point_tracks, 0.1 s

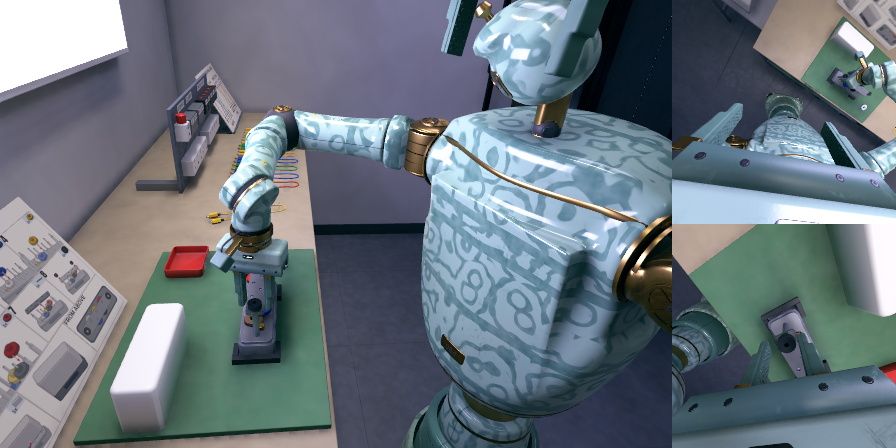R -145 136 759, -5 88 47, -99 -11 11, 38. L 140 -148 356, -19 89 41, -44 -45 78, 110. Base. Camera 631, 4 -88 -48
0: (251.5, 241.5, 0.702)
1: (270.3, 300.8, 0.755)
2: (239.3, 296.6, 0.762)
10: (559.1, -126.5, 0.307)
11: (450.6, 39.7, 0.406)
12: (568.2, 59.4, 0.305)
base: (0.000, 0.000, 0.000)

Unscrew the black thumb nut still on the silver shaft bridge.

0: (251.6, 245.3, 0.705)
1: (270.1, 304.3, 0.758)
2: (239.4, 299.7, 0.766)
10: (558.8, -126.5, 0.307)
11: (450.5, 39.7, 0.406)
12: (567.9, 59.3, 0.305)
